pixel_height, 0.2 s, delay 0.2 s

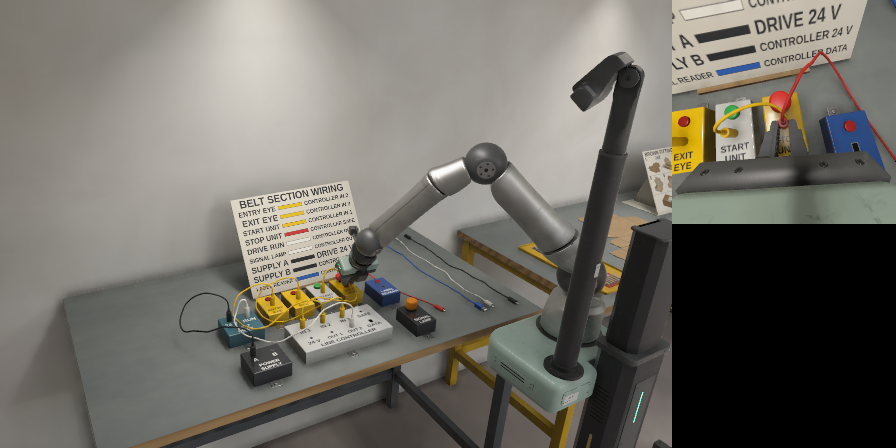R 62 817 1485, -22 82 53, 91 -2 41, 13. Base. Camera 882, 1 39 92, 100 -3 0

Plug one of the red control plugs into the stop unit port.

R347280064499500499523 B500500500
